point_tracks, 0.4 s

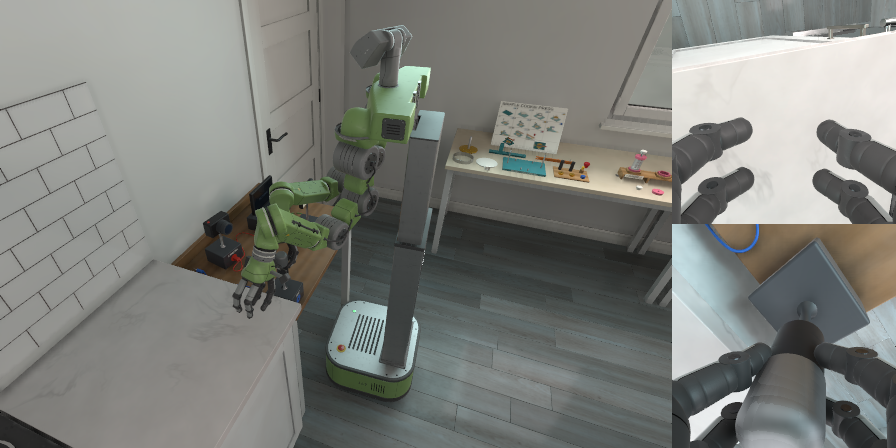R -195 141 1351, -6 94 35, 84 -15 53, 25, tips 19 -14 145, 18 27 145, -18 21 146, -18 -13 145. L -230 227 1040, -25 93 27, -45 14 -88, 40, tips 18 28 146, 18 -28 146, -18 -28 147, -18 28 147. Base. Camera 1111, 0 -80 -60
0: (280.3, 231.3, 1.309)
1: (274.2, 263.9, 1.339)
2: (285.8, 261.4, 1.363)
3: (0.019, -0.014, 0.145)
4: (0.018, 0.027, 0.145)
5: (-0.018, 0.021, 0.146)
6: (-0.018, -0.013, 0.145)
10: (259.7, 266.6, 1.007)
11: (243.7, 309.7, 1.013)
12: (257.8, 302.5, 1.067)
13: (0.018, 0.028, 0.146)
14: (0.018, -0.028, 0.146)
15: (-0.018, -0.028, 0.147)
16: (-0.018, 0.028, 0.147)
base: (0.000, 0.000, 0.000)

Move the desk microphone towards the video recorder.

0: (280.3, 229.5, 1.307)
1: (276.1, 261.8, 1.341)
2: (283.7, 260.2, 1.356)
3: (0.018, 0.019, 0.124)
4: (0.018, -0.023, 0.115)
5: (-0.018, -0.025, 0.116)
6: (-0.018, 0.033, 0.110)
10: (259.8, 266.3, 1.008)
11: (243.8, 309.4, 1.014)
12: (258.0, 302.1, 1.067)
13: (0.019, 0.029, 0.147)
15: (-0.018, -0.029, 0.147)
base: (0.000, 0.000, -0.001)
